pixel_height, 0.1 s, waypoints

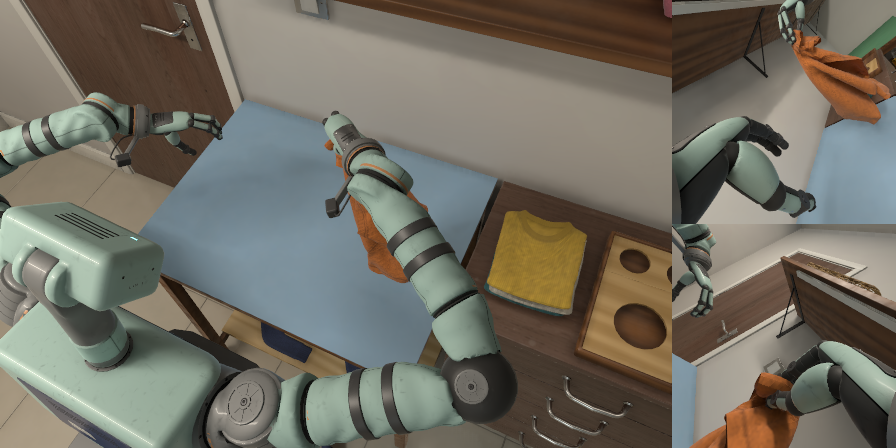R -62 689 632, -7 77 63, -42 -60 68, 0, tips 12 30 106, 19 42 105, 3 43 107. L -350 814 752, 43 90 10, -87 44 -20, 57, tips 13 -4 105, 18 -74 106, 4 -74 105. Base. Camera 1125, -8 83 55, 100 10 0

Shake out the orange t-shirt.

R333125453502514506499t506540476i495474483m501483490 L200143312500500500500t500501499i500500500m500500500 B500500500
